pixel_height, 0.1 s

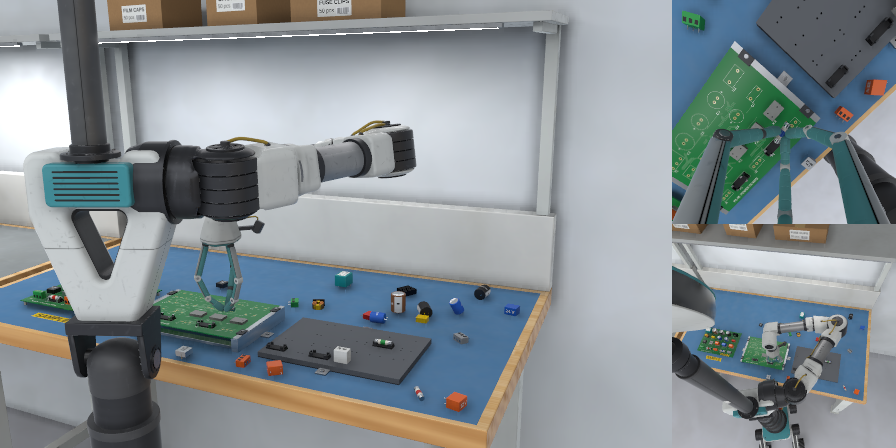R -249 519 1342, 0 100 0, -24 0 -97, 6, tips 0 -12 199, 5 6 197, -6 5 197. Base. Camera 599, -1 25 97, 100 2 0

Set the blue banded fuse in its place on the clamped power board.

R206305080501519501494t500508497i496495498m504495498 B500500500
